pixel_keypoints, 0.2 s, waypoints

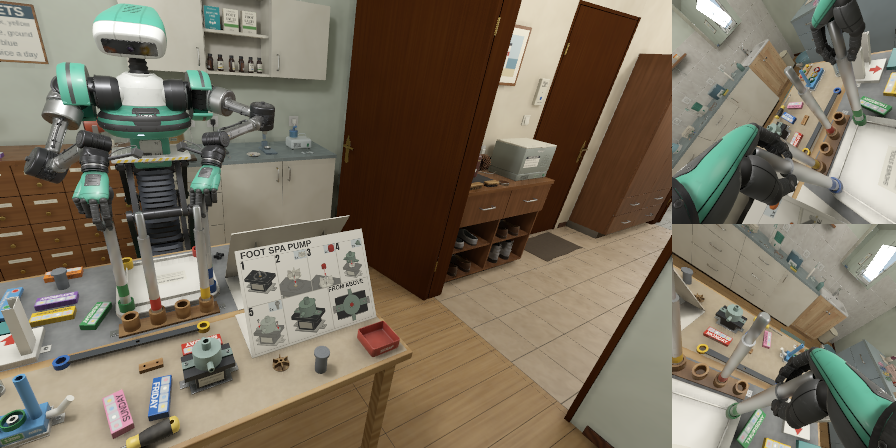R -618 -2 918, -8 89 44, 33 44 -84, 20, tips 15 29 124, 24 63 125, 6 64 125, -10 42 56, -22 42 51. L -404 -39 1031, -7 89 44, 7 -44 90, 20, tips 16 -29 124, 24 -64 125, 6 -64 125, -10 -42 56, -22 -41 52. Base. Camera 772, 8 -89 -44

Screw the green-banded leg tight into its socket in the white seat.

R262435500276495494269501505t502523492i498490497m499489495r499502499l500500500 L363423500370478492363481506t501479493i498513496m500511496r500498499l501500500 B500501500
